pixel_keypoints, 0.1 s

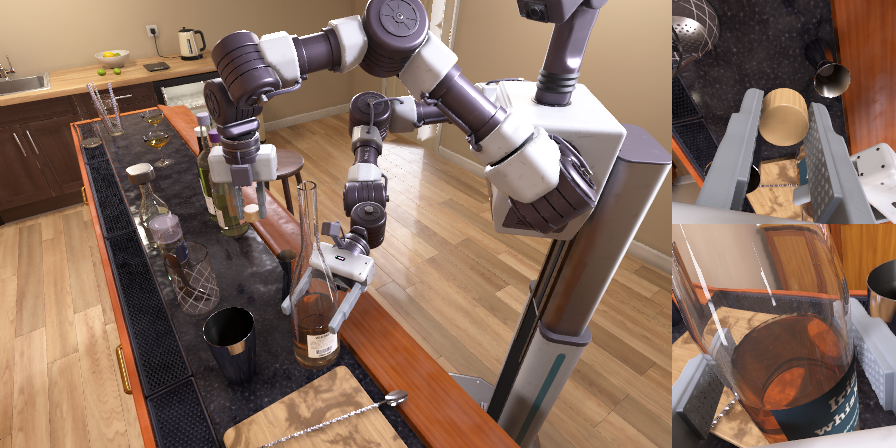R -43 151 641, -47 65 -60, -88 -26 40, 78. L -160 -14 756, 1 81 59, 100 -4 4, 30. Camera 647, -2 -81 -59

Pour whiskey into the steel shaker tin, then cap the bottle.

R506557499497650502451621496 L408373429423466435412468435
